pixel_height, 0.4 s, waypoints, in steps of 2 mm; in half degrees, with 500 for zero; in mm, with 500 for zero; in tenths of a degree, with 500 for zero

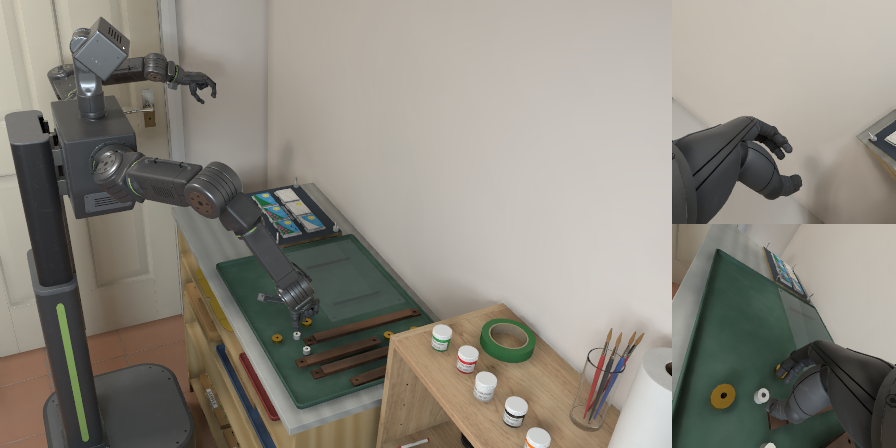R -31 1107 1328, 0 100 0, 23 0 97, 28, tips 13 19 104, 20 60 105, 5 60 105, -8 34 55, -18 33 50. L -378 843 2138, 36 91 22, -78 42 -47, 28, tips 13 -19 104, 20 -59 105, 5 -60 106, -8 -34 56, -18 -33 50. Base. Camera 2000, 3 52 85, 100 -6 0

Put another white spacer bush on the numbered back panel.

R296329434500501500499t500501500i500500500m500499500r500500500l500500500 L206097578t500500500i500500500m500500500r500500499l500500500 B500500500
